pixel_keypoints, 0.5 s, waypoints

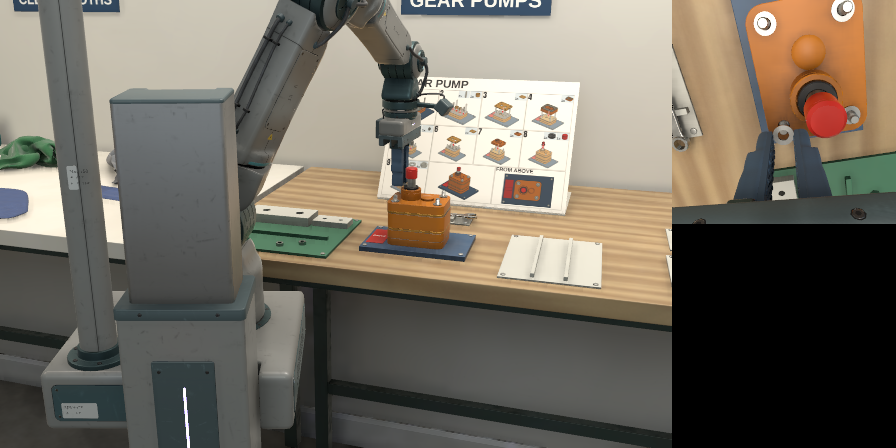R 123 -88 1487, 1 95 31, -40 29 -87, 15. Camera 492, -1 -95 -31

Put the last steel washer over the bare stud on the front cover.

R563346502564436498560440506
